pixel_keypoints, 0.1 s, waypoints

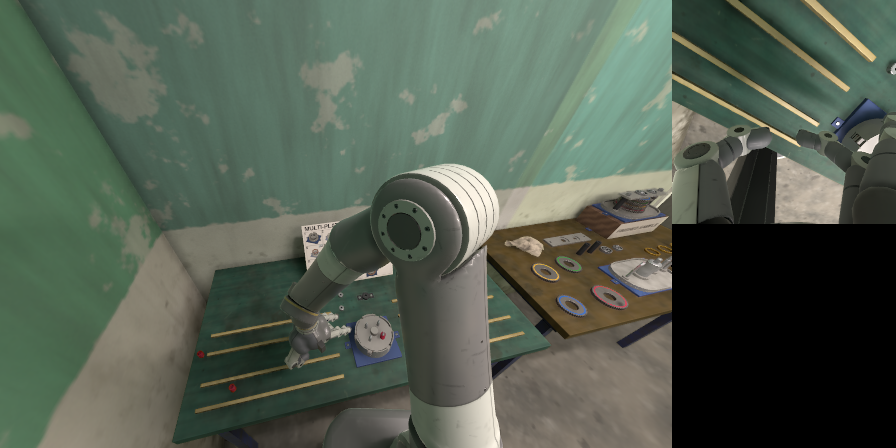R -73 396 720, 2 76 64, 74 -44 51, 29, tips 0 -27 158, 30 125 157, 0 25 160, -30 124 157. Base. Camera 865, 0 -78 -63

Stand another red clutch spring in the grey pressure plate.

R438679485437714483454695488t500500500i500501500m500500500r500500500 B500500500
